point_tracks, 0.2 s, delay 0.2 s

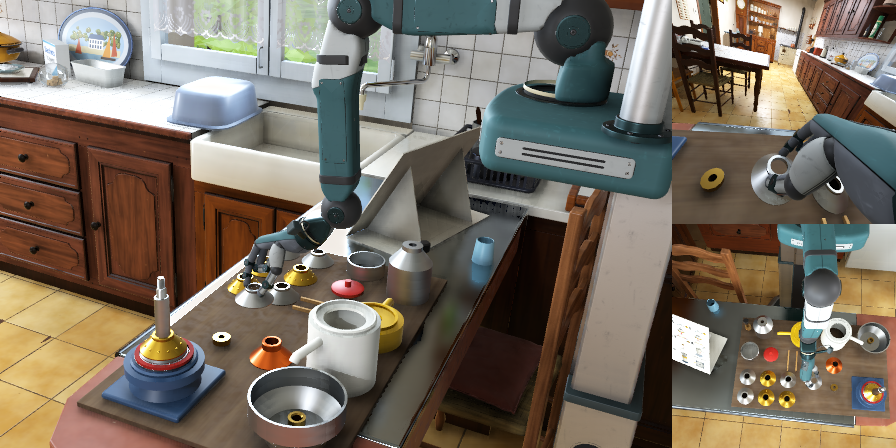R -157 120 1380, -40 91 6, -66 -33 68, 18, tips 15 25 124, 16 70 125, 6 45 63. Camera 750, 6 -92 -39
0: (278.9, 228.2, 1.374)
1: (260.0, 288.1, 1.368)
2: (248.8, 280.6, 1.393)
3: (0.015, 0.025, 0.124)
4: (0.016, 0.070, 0.125)
5: (0.006, 0.045, 0.063)

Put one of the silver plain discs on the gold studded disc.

0: (258.0, 197.2, 1.294)
1: (238.2, 260.3, 1.290)
2: (230.2, 256.2, 1.303)
3: (0.016, 0.035, 0.122)
4: (0.016, 0.060, 0.123)
